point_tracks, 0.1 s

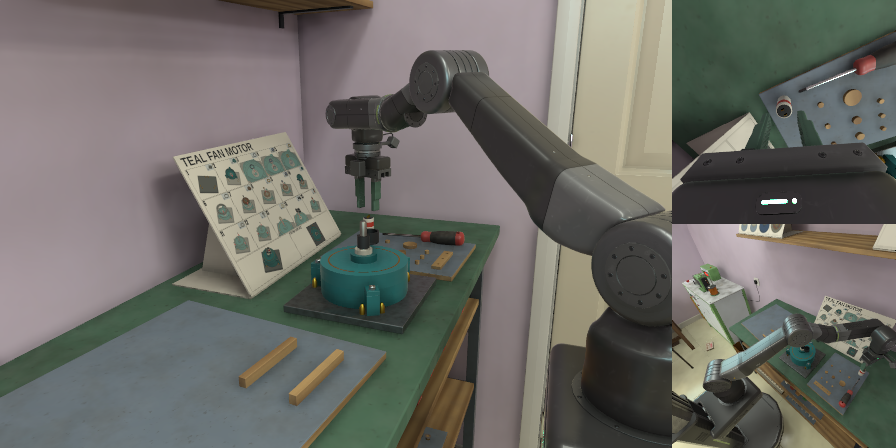R 79 -49 1262, 3 96 29, 69 18 -70, 38. Base. Camera 403, -3 -96 -28
0: (366.4, 154.9, 1.228)
1: (358.6, 201.4, 1.282)
2: (375.8, 205.0, 1.242)
base: (0.000, 0.000, 0.000)

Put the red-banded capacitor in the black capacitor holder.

0: (366.4, 161.7, 1.232)
1: (358.7, 207.7, 1.286)
2: (375.8, 211.6, 1.246)
